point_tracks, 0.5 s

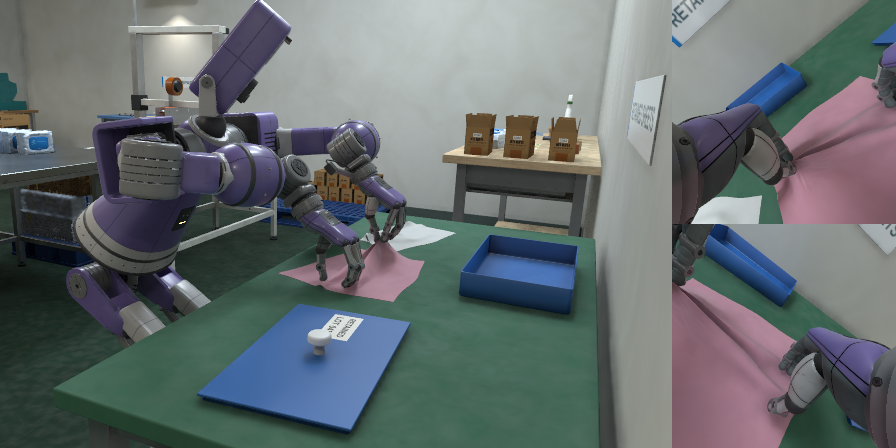R 8 105 1117, 1 98 21, 88 9 -46, 45, tips 14 11 124, 21 72 125, 4 71 126, -12 72 122. L 111 31 1259, 1 98 22, -88 -9 46, 0, tips 16 -27 124, 19 -42 123, 5 -42 123, -12 -47 122. Base. Camera 386, 3 -97 -24
0: (338.1, 216.5, 1.091)
1: (324.4, 273.6, 1.132)
2: (353.6, 278.0, 1.101)
3: (0.014, 0.011, 0.124)
4: (0.021, 0.072, 0.125)
5: (0.004, 0.071, 0.126)
6: (-0.012, 0.072, 0.122)
10: (385.3, 183.6, 1.232)
11: (380.7, 236.4, 1.263)
12: (388.9, 237.3, 1.254)
13: (0.016, -0.027, 0.124)
14: (0.019, -0.042, 0.123)
15: (0.005, -0.042, 0.123)
16: (-0.012, -0.047, 0.122)
base: (0.000, 0.000, 0.000)

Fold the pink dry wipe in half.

0: (342.5, 218.4, 1.086)
1: (333.1, 276.4, 1.122)
2: (353.8, 279.5, 1.101)
3: (0.015, 0.013, 0.124)
4: (0.021, 0.062, 0.125)
5: (0.004, 0.061, 0.126)
6: (-0.012, 0.060, 0.122)
10: (385.4, 183.7, 1.232)
11: (380.8, 236.5, 1.263)
12: (389.1, 237.4, 1.254)
13: (0.017, -0.046, 0.118)
14: (0.020, -0.035, 0.119)
15: (0.005, -0.040, 0.122)
